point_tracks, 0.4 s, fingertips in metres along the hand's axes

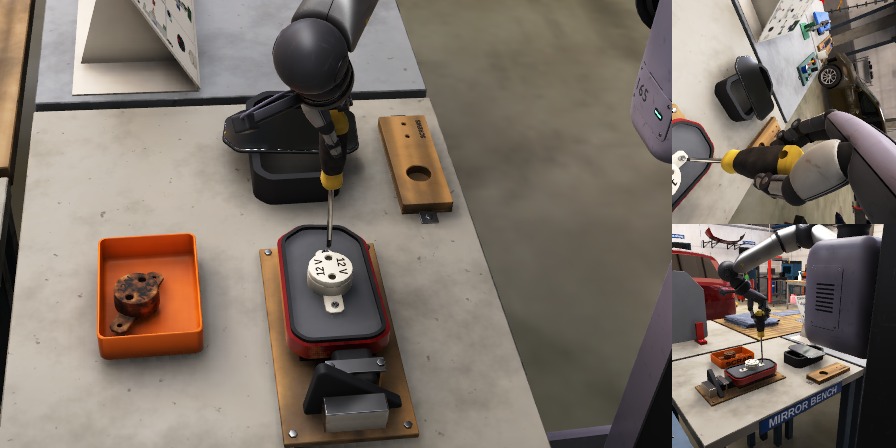R -3 -99 1205, 27 68 68, -14 -67 72, 25, tips 14 18 105, 21 56 105, 5 55 104, -8 36 47. Base. Camera 969, 6 -74 -67
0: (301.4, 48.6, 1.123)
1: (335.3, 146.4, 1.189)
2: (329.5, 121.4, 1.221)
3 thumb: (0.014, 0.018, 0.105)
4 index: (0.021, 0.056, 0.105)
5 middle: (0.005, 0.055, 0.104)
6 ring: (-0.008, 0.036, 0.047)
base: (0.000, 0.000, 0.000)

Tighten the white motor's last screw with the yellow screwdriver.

0: (326.8, 65.7, 1.101)
1: (344.3, 136.7, 1.201)
2: (318.6, 130.2, 1.207)
3 thumb: (0.016, 0.047, 0.095)
4 index: (0.018, 0.041, 0.100)
5 middle: (0.005, 0.043, 0.099)
